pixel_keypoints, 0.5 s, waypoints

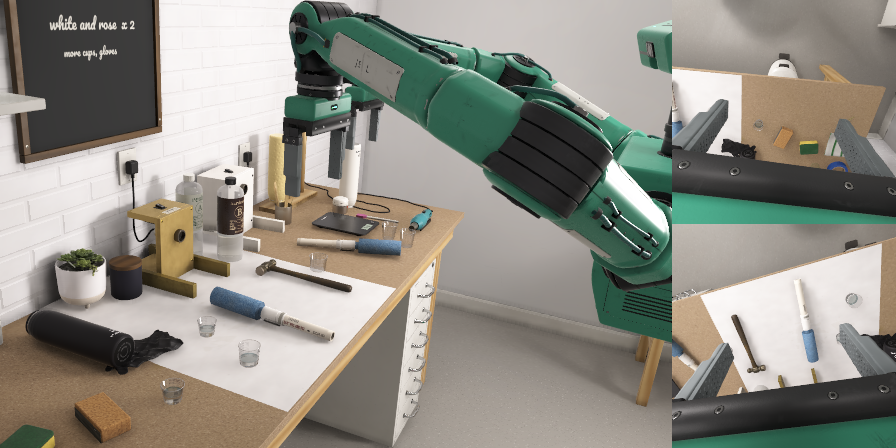R 59 -192 1431, -6 94 33, -48 26 -84, 110. L -30 -66 913, -6 94 33, -48 26 -84, 110. Base. Camera 796, 7 -94 -33

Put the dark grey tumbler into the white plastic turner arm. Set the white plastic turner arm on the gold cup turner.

R529294500537367500512380500 L484307499454445499500418499 B625463519
